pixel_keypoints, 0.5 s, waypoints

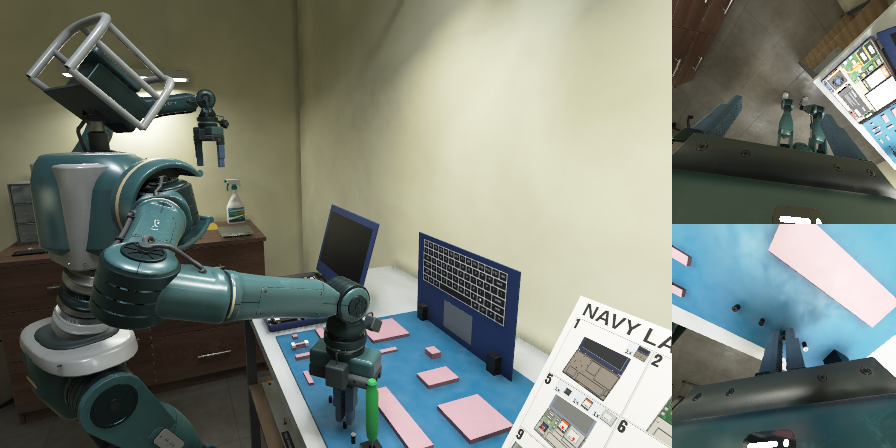R 16 322 669, 1 98 22, 91 8 -40, 7. L -430 -209 1349, 1 98 21, 79 13 -60, 110. Base. Camera 490, -1 -98 -21

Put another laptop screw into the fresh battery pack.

R508679497502773496515777499 B500500500
